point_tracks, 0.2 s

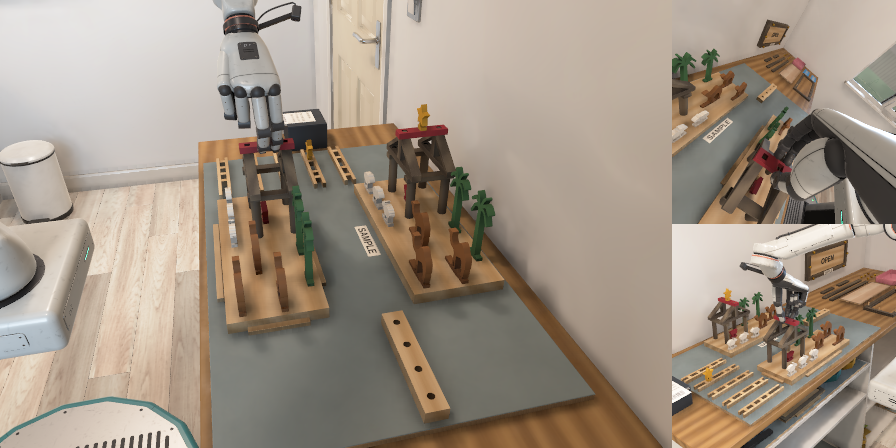R -134 -164 1014, 0 84 55, 25 53 -81, 20, tips 21 45 177, 34 86 178, 9 85 178, -15 61 80, -31 60 73. Base. Camera 630, -1 -84 -54
0: (260.7, 76.6, 0.948)
1: (264.3, 134.1, 1.030)
2: (267.2, 142.2, 0.998)
3: (0.021, 0.045, 0.177)
4: (0.034, 0.086, 0.178)
5: (0.009, 0.085, 0.178)
6: (-0.015, 0.061, 0.080)
7: (-0.031, 0.060, 0.073)
base: (0.000, 0.000, 0.000)

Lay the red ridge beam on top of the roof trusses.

0: (261.3, 79.2, 0.951)
1: (265.1, 137.9, 1.026)
2: (267.0, 143.0, 1.006)
3: (0.022, 0.055, 0.174)
4: (0.033, 0.082, 0.177)
5: (0.009, 0.080, 0.176)
6: (-0.015, 0.061, 0.079)
7: (-0.030, 0.059, 0.073)
